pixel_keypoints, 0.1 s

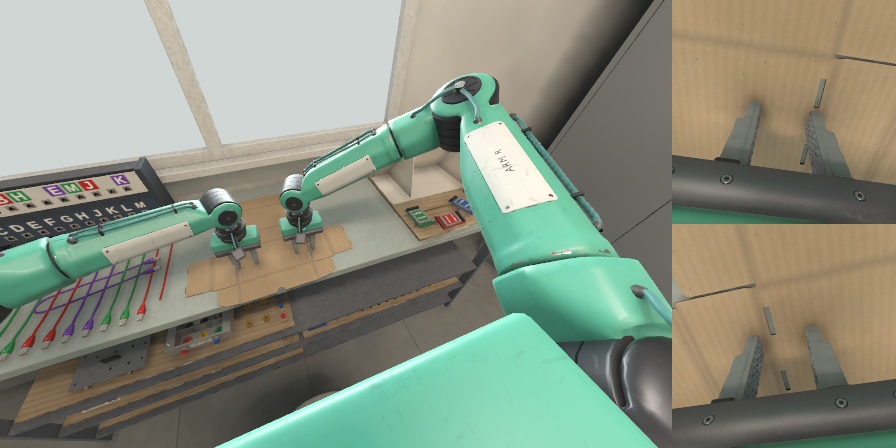R -97 73 689, -1 70 71, -95 23 -23, 39. L -258 111 650, 0 70 71, -95 22 -23, 40. Base. Head -20 45. Camera 1355, 0 -71 -71

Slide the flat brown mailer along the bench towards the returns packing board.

R464492501478530501457538498 L397516498401561498419554496 B500500500
